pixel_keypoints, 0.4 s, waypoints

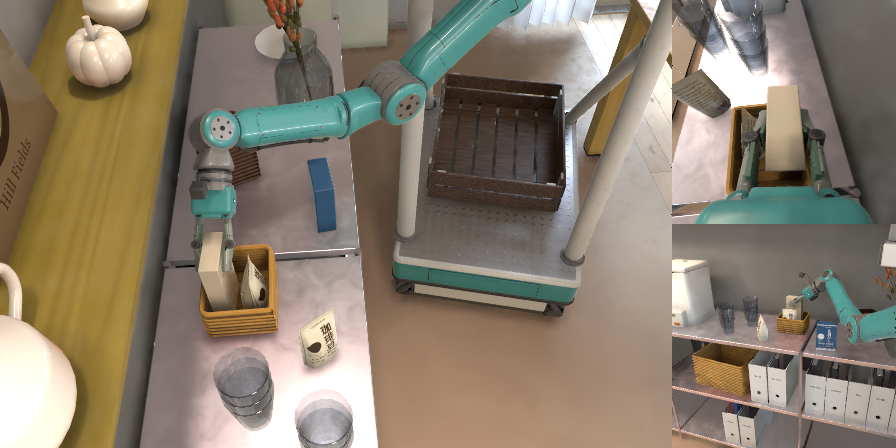R -215 69 1137, 1 100 -6, -100 1 4, 34. Camera 1058, -4 -63 -77

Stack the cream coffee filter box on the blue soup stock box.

R372377415386487415356486415
